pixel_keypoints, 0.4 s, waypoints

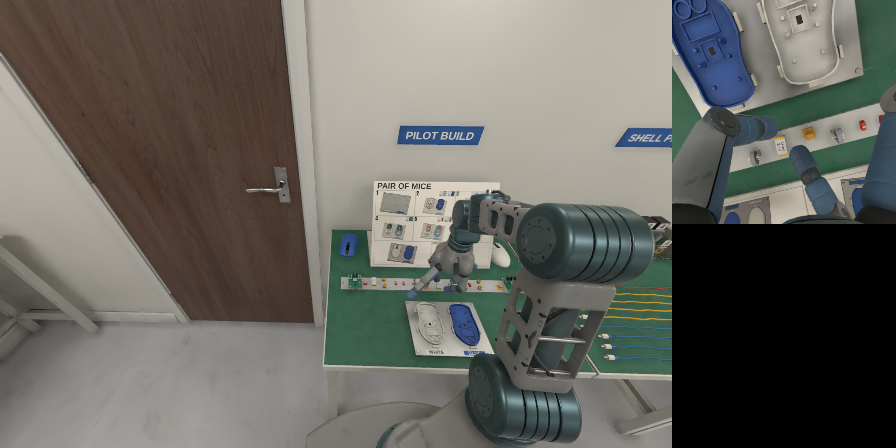R 322 178 771, 0 76 64, -43 -58 69, 23, tips 0 -21 157, 124 0 138, 0 21 157, -124 0 138. Base. Camera 708, 0 -76 -64

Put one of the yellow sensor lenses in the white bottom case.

R604537549596583547593569541t500501500i501500500m500498500r499500500 B500500500
